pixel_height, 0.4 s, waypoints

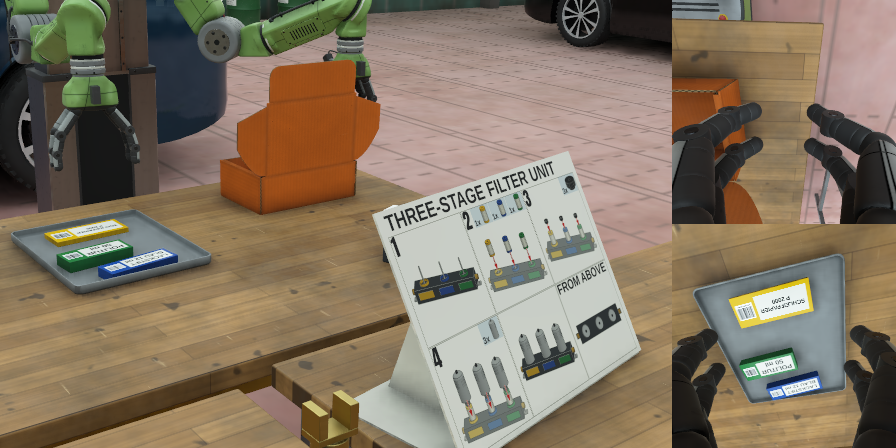R -421 450 1598, 4 100 -8, 89 0 45, 120, tips 19 -68 146, 18 68 147, -18 68 147, -18 -68 147. L 42 465 2048, 1 100 -1, 80 0 59, 40, tips 19 28 147, 18 -28 147, -18 -28 146, -18 29 146. Base. Camera 602, 1 33 94, 100 -3 0

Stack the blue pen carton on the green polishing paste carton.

R095159150501494501499t500501500i500499500m500499500r500501500 L347117137500500500499t500500500i500500500m500500500r500500500 B500500500
